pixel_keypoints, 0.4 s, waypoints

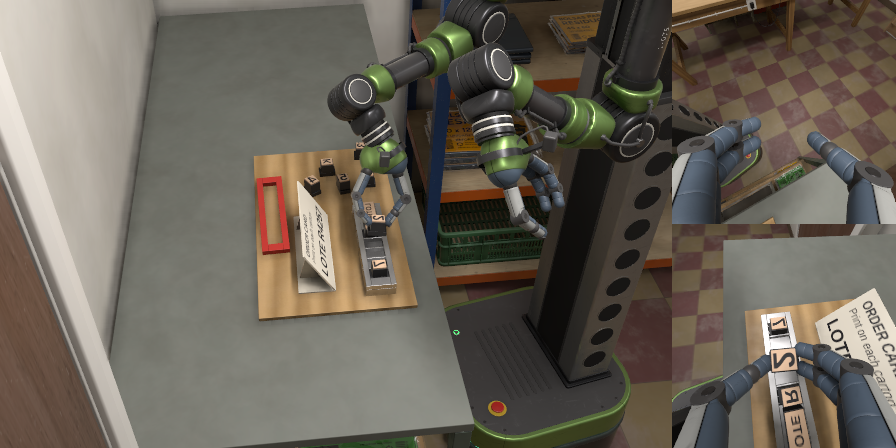R 81 -11 1497, -8 99 9, -99 -8 -7, 22, tips 0 -20 144, 12 20 146, -12 19 147. L 317 -14 1184, 59 72 35, -42 65 -63, 50, tips 0 34 145, 12 -33 147, -12 -32 147. Base. Camera 1116, -2 -74 -68

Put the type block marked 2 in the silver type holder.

R545408500549501500535501499t500518493i500483494m500482493 L665396500701507501712465499t500500501i500500500m500500500 B500500500
